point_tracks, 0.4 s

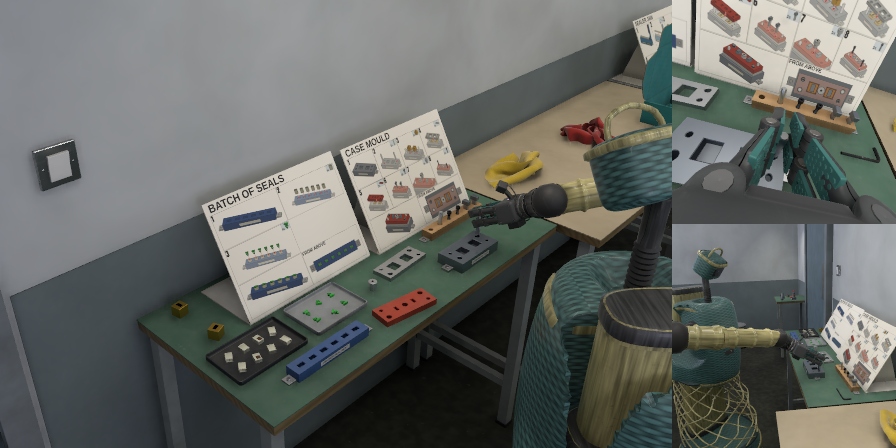R 387 -20 1961, -61 16 78, 70 -36 62, 10. Base. Camera 1058, 0 -86 -50
0: (513.0, 207.8, 1.868)
1: (474.4, 217.5, 1.951)
2: (480.8, 213.6, 1.970)
base: (0.000, 0.000, 0.000)

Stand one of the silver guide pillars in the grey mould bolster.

0: (512.7, 210.3, 1.872)
1: (475.3, 219.2, 1.959)
2: (479.6, 216.6, 1.971)
